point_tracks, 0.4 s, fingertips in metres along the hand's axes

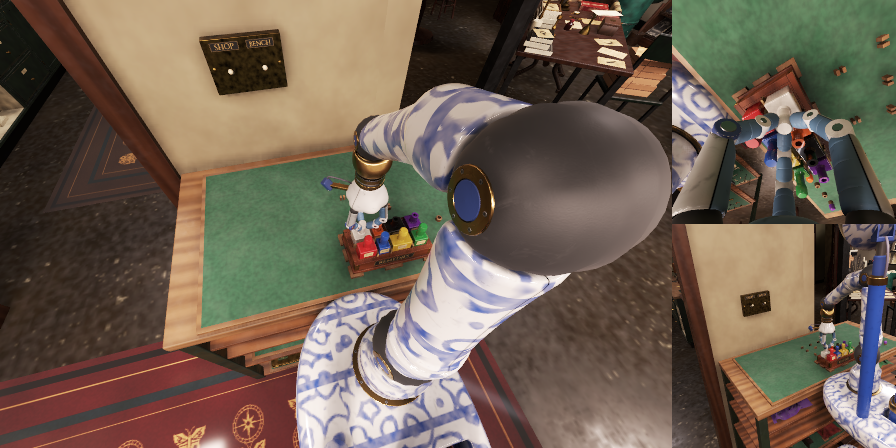R 67 -2 655, 0 57 82, 71 -57 41, 14, tips 0 -15 145, 14 8 145, -12 8 146. Base. Head -15 55. Camera 662, 0 -57 -82
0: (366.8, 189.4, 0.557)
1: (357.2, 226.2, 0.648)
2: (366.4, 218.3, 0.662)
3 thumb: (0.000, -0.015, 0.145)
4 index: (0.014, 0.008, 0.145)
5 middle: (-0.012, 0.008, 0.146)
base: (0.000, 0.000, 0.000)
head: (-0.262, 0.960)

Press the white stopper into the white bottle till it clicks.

0: (366.2, 193.1, 0.567)
1: (356.3, 229.4, 0.657)
2: (366.6, 220.5, 0.673)
3 thumb: (0.000, 0.011, 0.129)
4 index: (-0.017, -0.010, 0.120)
5 middle: (0.020, -0.012, 0.118)
